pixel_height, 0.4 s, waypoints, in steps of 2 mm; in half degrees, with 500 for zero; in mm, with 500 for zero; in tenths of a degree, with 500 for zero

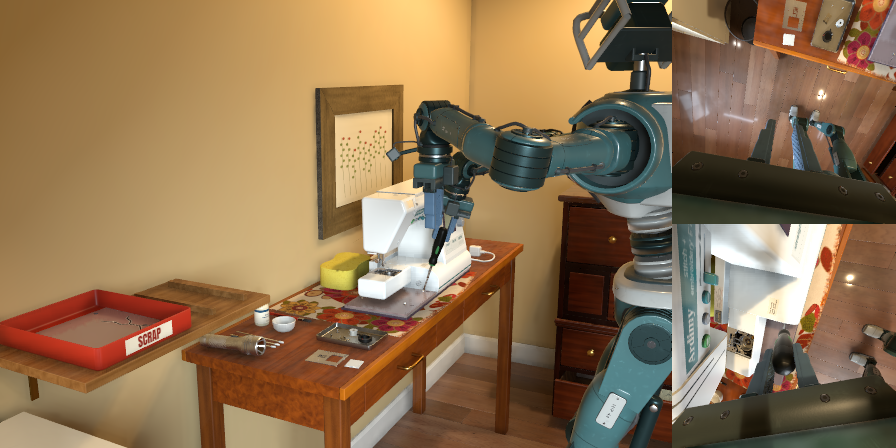R 284 433 1842, -25 95 17, 97 26 -3, 25. L 192 287 1350, 0 100 1, 49 0 87, 24. Base. Camera 1382, 0 21 98, 100 2 0

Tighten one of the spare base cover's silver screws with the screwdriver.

R440234475525404483475 L433220547500500500501
